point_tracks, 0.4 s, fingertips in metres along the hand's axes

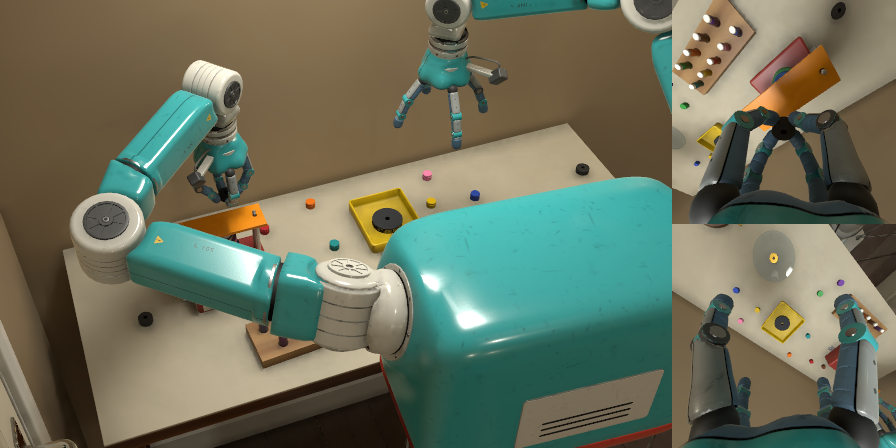R 171 -179 1478, 0 70 71, -97 19 -18, 126, tips 0 -73 123, 72 0 123, 0 72 123, -72 0 123. L -180 -50 1484, 1 70 71, -89 32 -31, 19, tips 0 16 122, 16 0 122, 0 -16 122, -16 0 122. Base. Camera 1230, 0 -70 -71
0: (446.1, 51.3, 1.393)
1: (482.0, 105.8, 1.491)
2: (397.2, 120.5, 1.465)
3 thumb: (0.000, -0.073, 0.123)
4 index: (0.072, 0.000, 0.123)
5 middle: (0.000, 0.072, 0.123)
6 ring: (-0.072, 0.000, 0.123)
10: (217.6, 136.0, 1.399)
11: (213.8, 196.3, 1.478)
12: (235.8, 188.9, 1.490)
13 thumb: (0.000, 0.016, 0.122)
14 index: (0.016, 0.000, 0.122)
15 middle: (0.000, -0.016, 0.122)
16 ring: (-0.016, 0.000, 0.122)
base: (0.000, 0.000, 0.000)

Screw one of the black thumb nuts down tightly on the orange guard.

0: (446.1, 51.4, 1.392)
1: (482.0, 105.9, 1.491)
2: (397.2, 120.6, 1.465)
10: (245.8, 144.0, 1.419)
11: (245.4, 202.3, 1.499)
12: (257.8, 196.8, 1.508)
13 thumb: (0.000, 0.002, 0.114)
14 index: (-0.003, 0.000, 0.111)
15 middle: (0.000, 0.004, 0.111)
16 ring: (0.004, 0.000, 0.111)
